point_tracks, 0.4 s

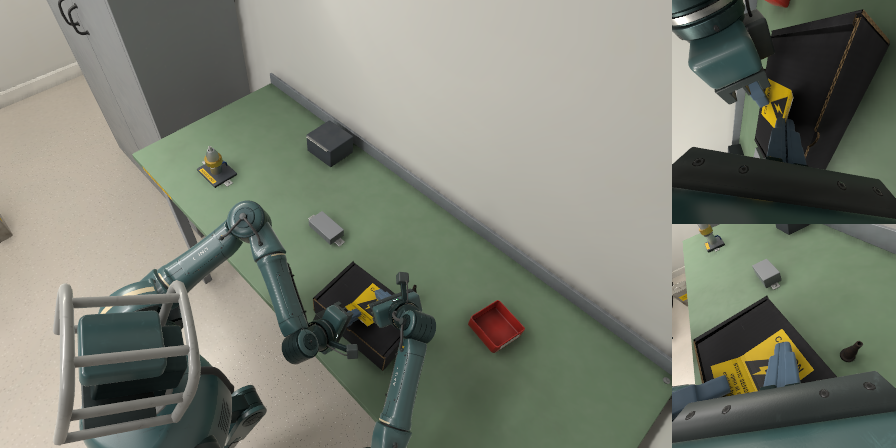R 112 179 1182, -29 -18 94, 92 -30 23, 0. L 46 224 1144, 58 -16 80, -36 83 43, 0. Base. Camera 1136, 0 -61 -79
0: (399.2, 310.6, 1.070)
1: (375.6, 295.0, 1.180)
2: (382.7, 292.4, 1.185)
10: (324.4, 331.1, 1.048)
11: (352.1, 317.2, 1.148)
12: (355.3, 311.0, 1.140)
base: (0.000, 0.000, 0.000)

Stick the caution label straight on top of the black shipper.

0: (399.4, 311.4, 1.075)
1: (375.9, 296.3, 1.186)
2: (382.9, 293.7, 1.190)
10: (324.8, 330.0, 1.047)
11: (351.6, 318.2, 1.149)
12: (356.7, 308.1, 1.135)
